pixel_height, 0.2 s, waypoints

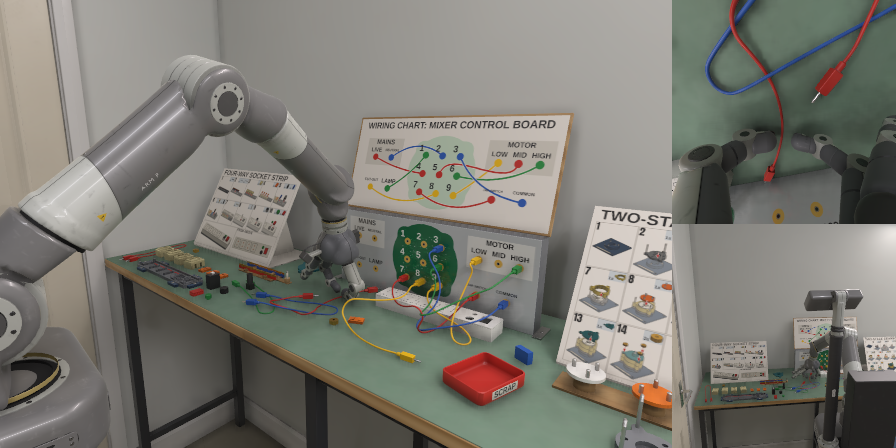R 11 406 1032, 8 98 19, -58 -11 81, 17, tips 0 -21 157, 30 124 158, 0 19 160, -30 123 159. Base. Camera 416, 0 22 98, 100 1 0

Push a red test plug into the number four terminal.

R341294004500501500499t500501500i500501500m500499500r500502498 B500500500
